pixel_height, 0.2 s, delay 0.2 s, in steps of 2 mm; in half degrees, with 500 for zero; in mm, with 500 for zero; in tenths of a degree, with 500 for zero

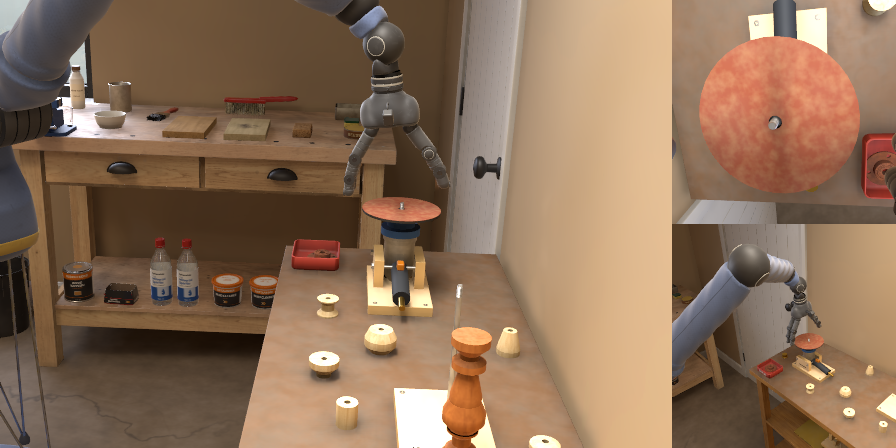R 130 426 1522, 14 99 0, -98 14 15, 152, tips 0 -93 177, 15 90 178, -15 90 178. Base. Camera 1504, 1 32 95, 100 -4 0

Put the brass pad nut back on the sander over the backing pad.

R374183528490456471500t500501500i500500500m500500500
